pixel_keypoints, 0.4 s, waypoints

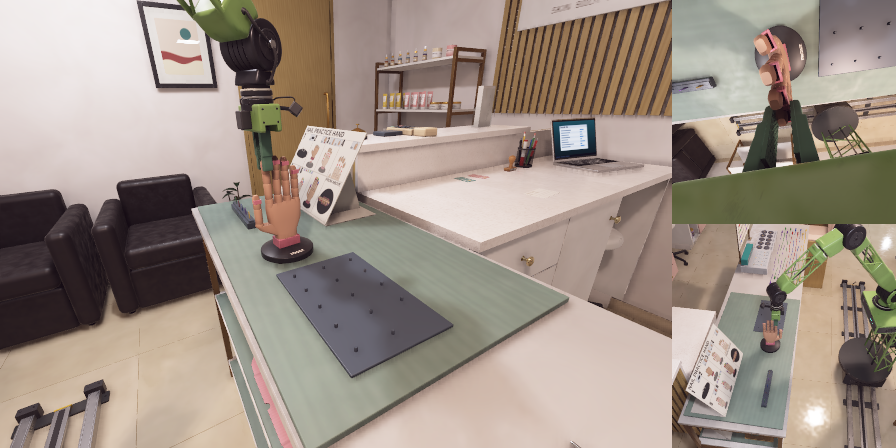R -157 -117 677, 3 93 37, 59 28 -76, 17. Base. Camera 362, -3 -93 -37

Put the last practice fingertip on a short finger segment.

R423335501425417510435423491 B500500500
